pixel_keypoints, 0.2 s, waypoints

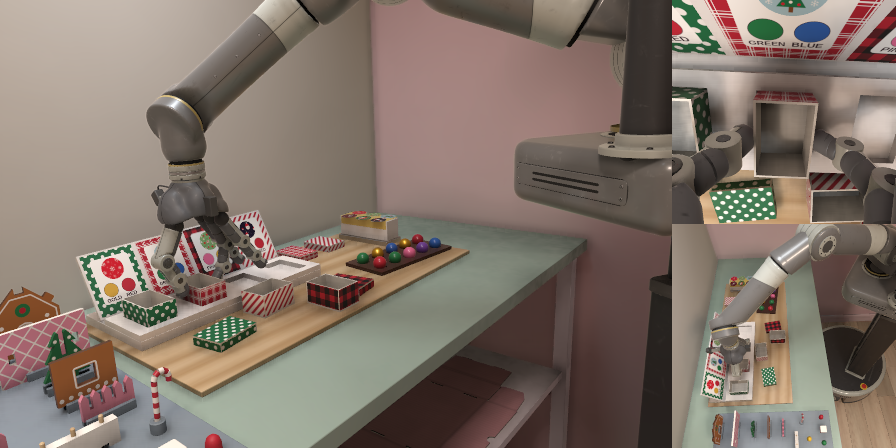R -237 95 938, 5 97 25, 65 -22 72, 48, tips 0 -37 176, 30 112 168, 0 34 178, -30 115 165. Base. Camera 371, -5 -97 -24

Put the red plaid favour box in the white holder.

R356479500348588502379572498t500499500i500501500m500501500r500500500 B500500500
